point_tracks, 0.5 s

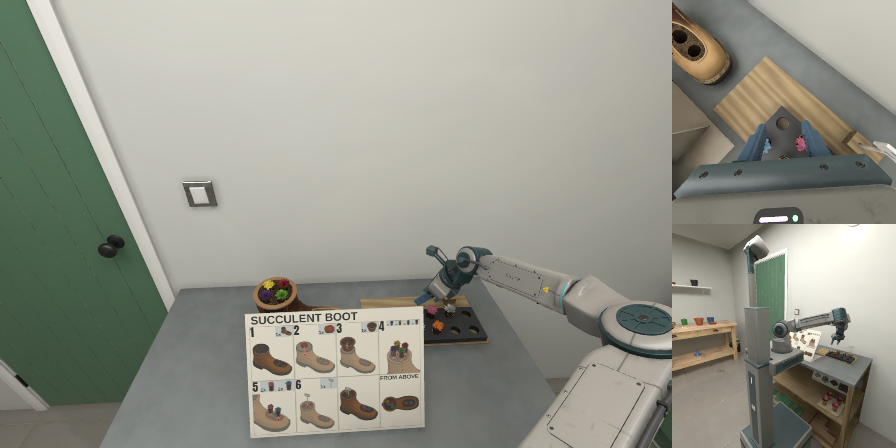R 268 220 925, -37 57 74, 64 -42 64, 49. Base. Camera 824, 0 -84 -55
0: (447.4, 277.6, 0.837)
1: (417.1, 301.2, 0.903)
2: (427.3, 288.2, 0.947)
base: (0.000, 0.000, 0.000)

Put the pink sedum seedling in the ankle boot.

0: (460.9, 285.2, 0.860)
1: (430.3, 307.7, 0.926)
2: (439.7, 294.7, 0.971)
